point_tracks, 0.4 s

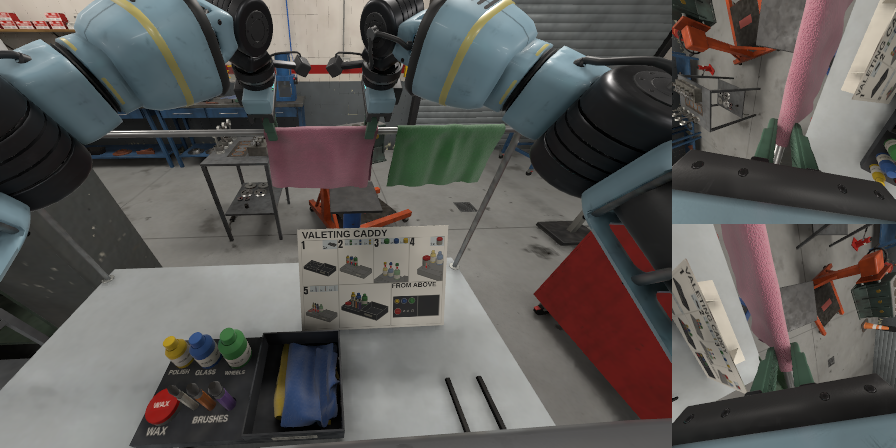R 78 -222 526, -2 38 93, -5 -93 37, 19. L -146 -216 518, -3 38 92, 5 92 -38, 19. Base. Camera 1453, 0 -79 -62
0: (378.3, 78.6, 0.415)
1: (368.9, 134.8, 0.519)
2: (367.1, 122.0, 0.534)
10: (256.6, 79.0, 0.408)
11: (271.2, 136.2, 0.511)
12: (272.2, 123.3, 0.526)
base: (0.000, 0.000, 0.000)

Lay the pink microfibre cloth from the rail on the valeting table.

0: (378.7, 76.7, 0.412)
1: (369.1, 133.4, 0.516)
2: (367.4, 121.1, 0.530)
10: (256.0, 77.0, 0.405)
11: (270.9, 134.7, 0.508)
12: (271.8, 122.2, 0.523)
